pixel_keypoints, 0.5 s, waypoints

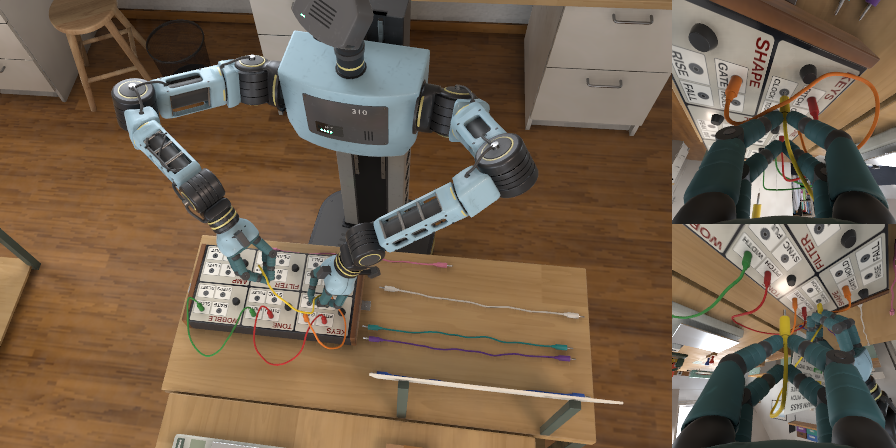R -150 106 1296, 50 78 38, 74 -61 28, 1, tips 19 -7 132, 19 10 132, -19 6 130, -19 -6 130. L -35 160 1376, -42 54 73, 21 84 -50, 2, tips 18 10 131, 19 -8 131, -19 -8 131, -19 4 131. Base. Camera 1383, -8 -48 -87

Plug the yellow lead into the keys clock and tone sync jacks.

R395508500425578501431570499t500510496i500485494m500489495r500511495 L506572511484615511483606509t500495497i500509496m500508496r500492496
